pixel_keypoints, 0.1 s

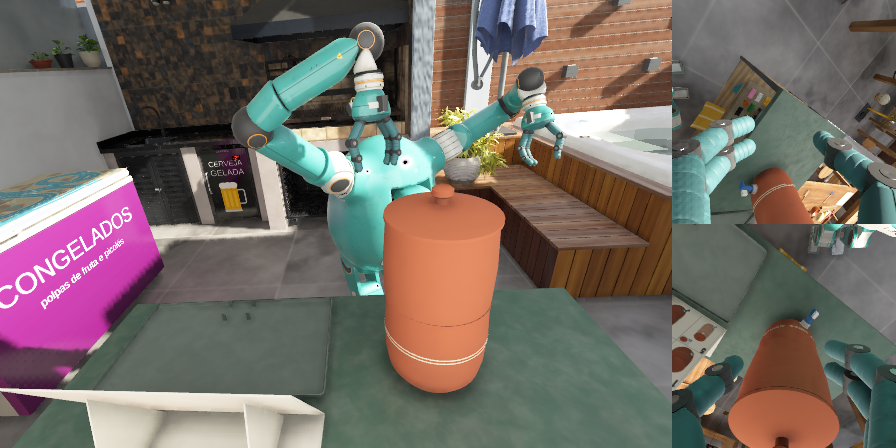R 86 -138 727, 11 95 30, 81 -26 52, 75, tips 0 -47 146, 12 45 147, -12 46 147. L 615 -198 976, 15 99 -4, 48 -11 -87, 53, tips 0 36 146, 12 -35 147, -12 -34 146. Base. Camera 639, -8 -89 -44

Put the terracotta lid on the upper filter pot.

R524331553510417552545407546t500500500i500500500m500500500 L698340500720392496692404504t500499500i500500500m500500500 B500500500
